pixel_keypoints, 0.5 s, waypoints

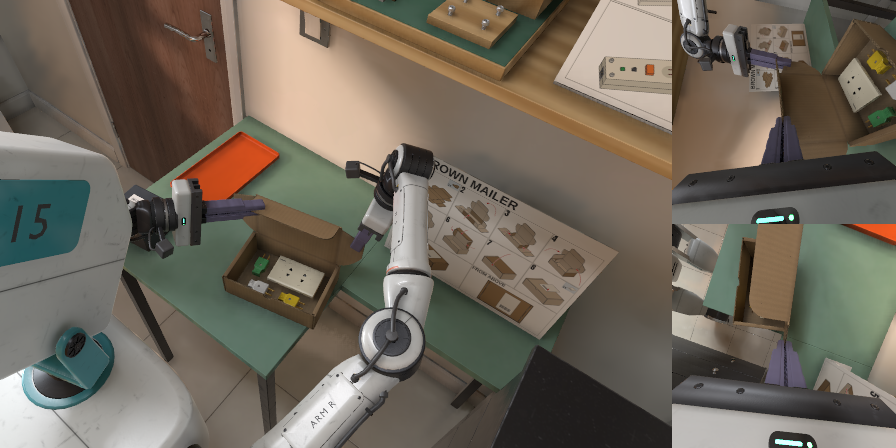R 47 40 967, -30 53 79, 39 -69 61, 2. L -161 -34 951, 89 -10 44, -20 79 58, 2. Base. Camera 955, 9 -61 -79

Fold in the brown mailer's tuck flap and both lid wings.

R543479501519531502522523498 L362488511421480502421471504 B500500500
